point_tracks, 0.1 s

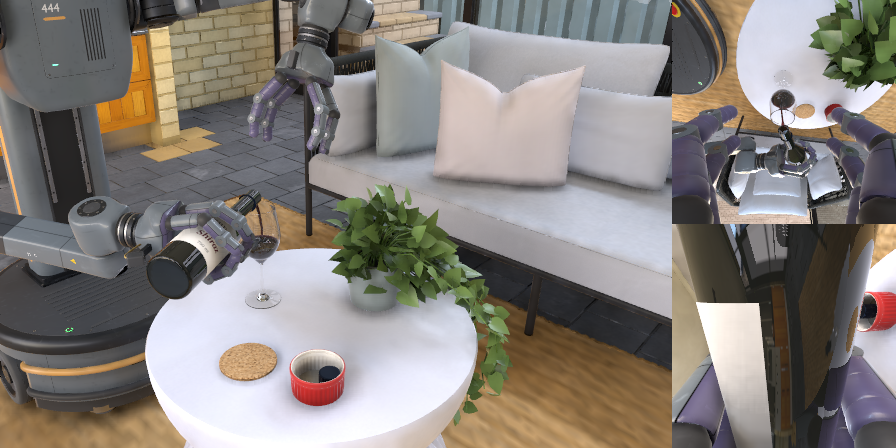R -149 36 966, 96 13 -26, 0 89 45, 0, tips 22 -7 172, 22 7 170, -22 7 170, -22 -7 170. L -90 -167 1185, -24 97 7, 83 24 -50, 119, tips 22 69 176, 22 -69 176, -22 -69 176, -22 70 176. Camera 1137, 0 -90 -43
0: (173.2, 235.3, 0.997)
1: (240.3, 240.0, 0.961)
2: (241.2, 251.2, 0.970)
3: (0.022, -0.007, 0.172)
4: (0.022, 0.007, 0.170)
5: (-0.022, 0.007, 0.170)
6: (-0.022, -0.007, 0.170)
10: (303.0, 75.2, 1.176)
11: (318.0, 142.7, 1.150)
12: (260.7, 130.5, 1.219)
13: (0.022, 0.069, 0.176)
14: (0.022, -0.069, 0.176)
15: (-0.022, -0.069, 0.176)
16: (-0.022, 0.070, 0.176)

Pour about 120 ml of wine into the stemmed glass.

0: (172.6, 233.3, 0.995)
1: (240.0, 238.8, 0.960)
2: (240.7, 250.1, 0.969)
3: (0.022, 0.011, 0.163)
4: (0.022, -0.017, 0.157)
5: (-0.022, -0.017, 0.157)
6: (-0.022, 0.017, 0.157)
10: (302.9, 74.9, 1.177)
11: (317.9, 142.3, 1.150)
12: (260.6, 130.2, 1.220)
15: (-0.022, -0.070, 0.176)
